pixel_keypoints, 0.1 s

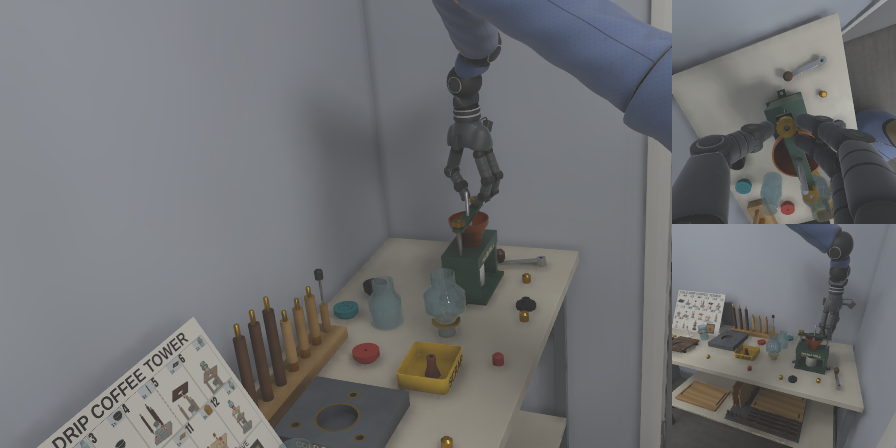R 317 -70 1748, 14 92 37, 66 19 -72, 26, tips 0 -24 176, 15 24 178, -15 24 178. Base. Camera 1620, -13 -92 -37

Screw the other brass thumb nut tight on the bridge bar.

R632380500625453496647453504t500499500i500500500m500501500 B500500500
